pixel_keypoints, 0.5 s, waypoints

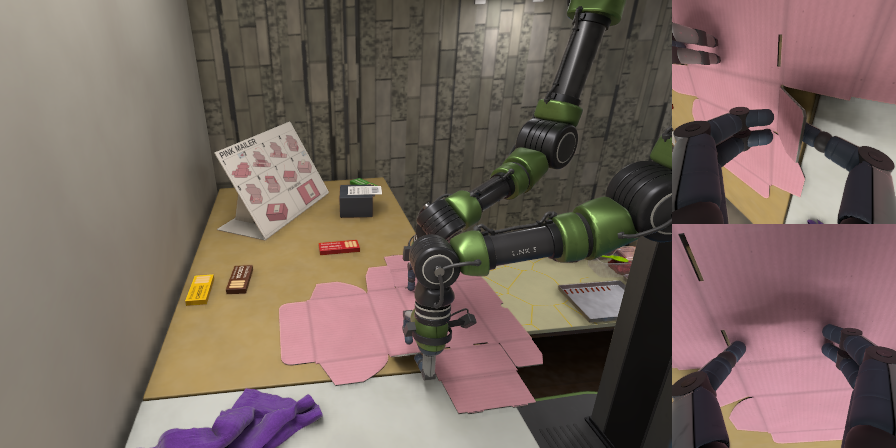R 192 172 1068, -4 91 41, 13 41 -90, 85, tips 0 -52 145, 12 49 146, -12 50 147. L 155 245 881, -6 57 82, 12 82 -56, 20, tips 0 19 130, 12 -18 130, -12 -18 131. Base. Camera 643, -4 -90 -43

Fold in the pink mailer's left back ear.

R586546505574593508587634503t500500501i500503502m500500500 L583608551572658547568635543t500500500i500500500m500500500 B500500500
